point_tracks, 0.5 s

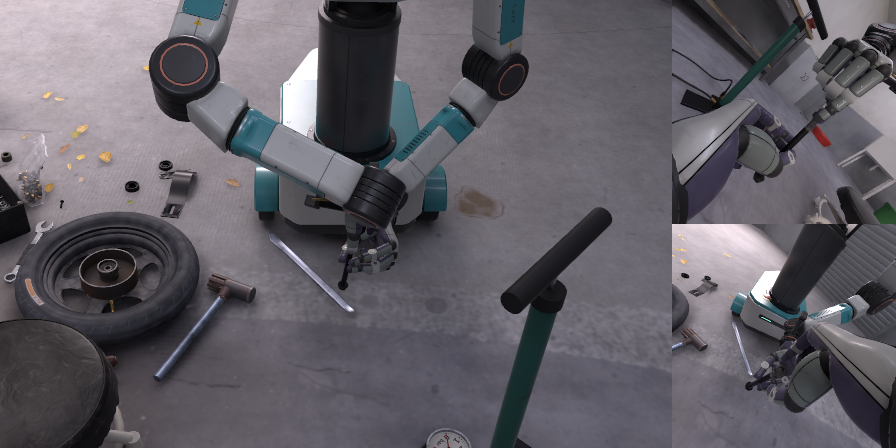R 31 19 1329, -14 69 71, 18 -69 70, 21, tips 15 20 122, 15 75 123, 6 37 87, -8 31 78, -18 32 70. L 25 65 1383, -73 44 -52, -68 -49 54, 6, tips 15 -37 122, 23 -59 122, 6 -56 123, -8 -29 64, -17 -31 56. Camera 1216, 4 -76 -65
0: (365.9, 182.5, 1.244)
1: (351.5, 243.0, 1.315)
2: (355.6, 225.6, 1.344)
3: (0.015, 0.020, 0.122)
4: (0.015, 0.075, 0.123)
5: (0.006, 0.037, 0.087)
6: (-0.008, 0.031, 0.078)
7: (-0.018, 0.032, 0.070)
10: (397.1, 229.6, 1.445)
11: (344.3, 256.3, 1.390)
12: (354.5, 263.9, 1.376)
13: (0.015, -0.037, 0.122)
14: (0.023, -0.059, 0.122)
15: (0.006, -0.056, 0.123)
16: (-0.008, -0.029, 0.064)
17: (-0.017, -0.031, 0.056)

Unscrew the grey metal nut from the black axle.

0: (365.6, 182.6, 1.243)
1: (341.6, 235.5, 1.323)
2: (364.9, 232.7, 1.335)
4: (0.015, 0.076, 0.123)
10: (397.2, 229.5, 1.445)
11: (345.5, 257.0, 1.388)
12: (353.4, 262.9, 1.377)
13: (0.016, -0.046, 0.119)
14: (0.022, -0.056, 0.121)
15: (0.006, -0.050, 0.120)
16: (-0.008, -0.029, 0.063)
17: (-0.016, -0.031, 0.058)
